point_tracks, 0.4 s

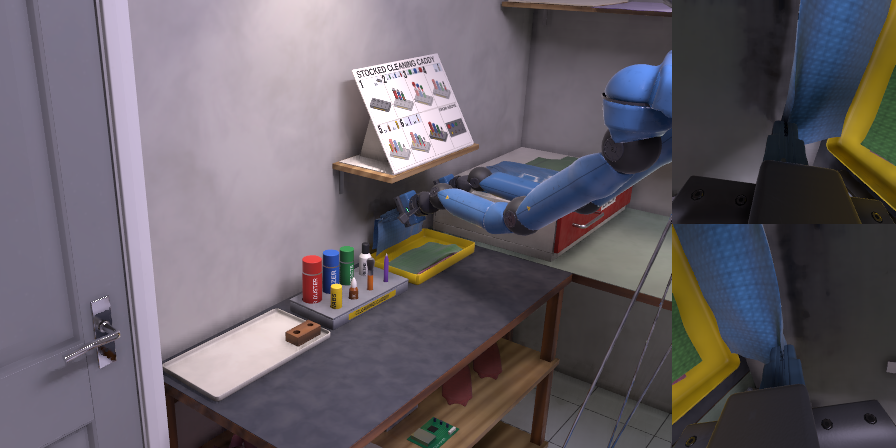R 290 -77 2372, -66 26 71, -38 -93 -1, 3. L 154 -19 2225, -66 26 70, 38 93 1, 2. Base. Camera 938, 0 -93 -36
0: (453.1, 188.1, 2.287)
1: (425.8, 202.3, 2.372)
2: (423.2, 195.8, 2.372)
10: (414.8, 205.6, 2.140)
11: (387.0, 220.0, 2.225)
12: (384.3, 213.2, 2.225)
base: (0.000, 0.000, 0.000)

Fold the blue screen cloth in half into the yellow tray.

0: (453.2, 188.2, 2.287)
1: (426.0, 202.4, 2.372)
2: (423.3, 195.9, 2.372)
10: (414.8, 205.6, 2.140)
11: (386.9, 219.6, 2.224)
12: (384.4, 213.5, 2.224)
